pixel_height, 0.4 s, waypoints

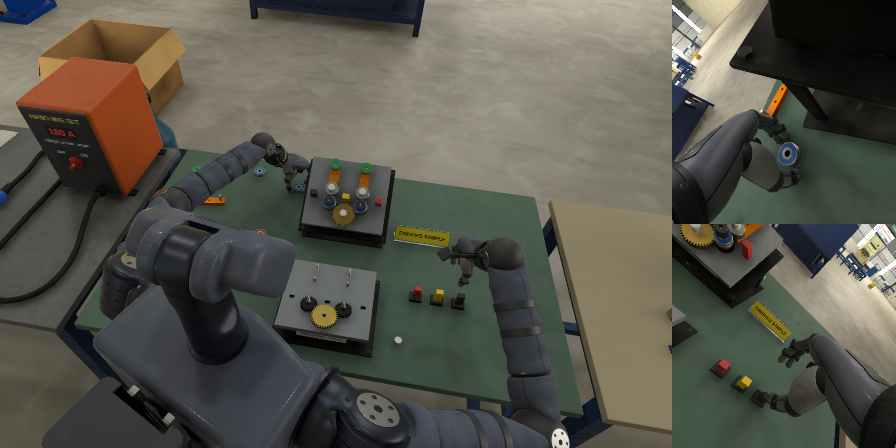R 328 805 587, 0 100 0, 4 0 100, 48, tips 15 15 124, 24 78 126, 6 78 125, -10 40 65, -21 39 59. L -83 923 998, 0 100 0, -81 0 -59, 48, tips 15 -15 125, 24 -78 125, 7 -79 125, -10 -40 66, -21 -39 59. Base. Camera 938, 3 74 67, 100 -4 0

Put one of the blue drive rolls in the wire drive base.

R459270133500500500501t500499500i499500499m500500500r500500500l500500500 L298185014500500500488t500494500i500507500m500507500l499500500 B500500500
